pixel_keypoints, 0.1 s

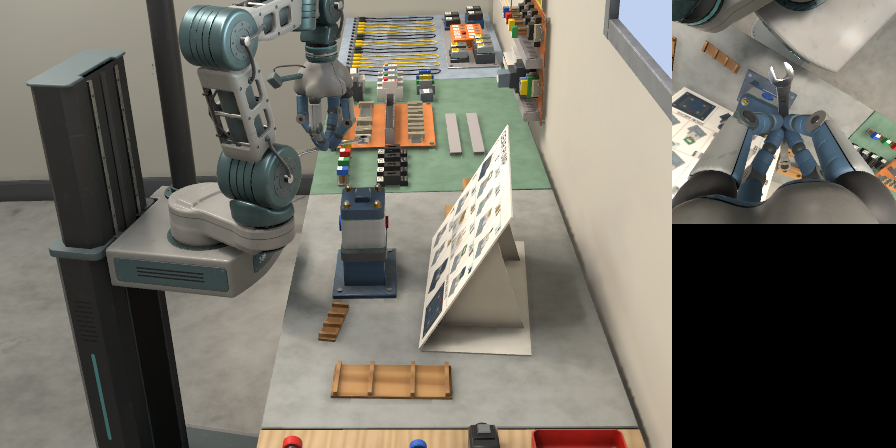R -18 -163 1760, 5 90 44, 35 -43 83, 9, tips 0 -15 158, 12 0 159, 0 13 158, -13 0 158. Base. Camera 1713, -5 -90 -44

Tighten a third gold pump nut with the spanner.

R489282512493373513492368510t500514492i475500485m500478486r524500486 B500500500
